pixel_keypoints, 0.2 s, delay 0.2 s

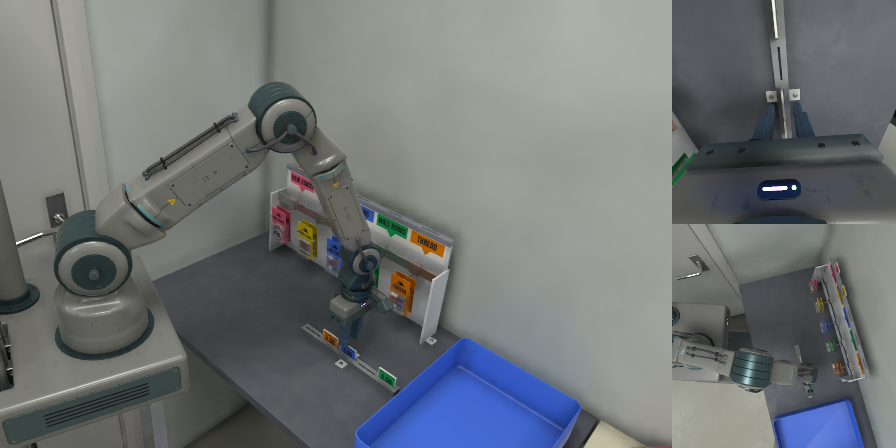R 31 254 1247, -8 86 50, -67 32 -67, 26. Base. Camera 906, 8 -86 -50

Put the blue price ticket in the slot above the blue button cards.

R518606502519662502506676502 B500500500
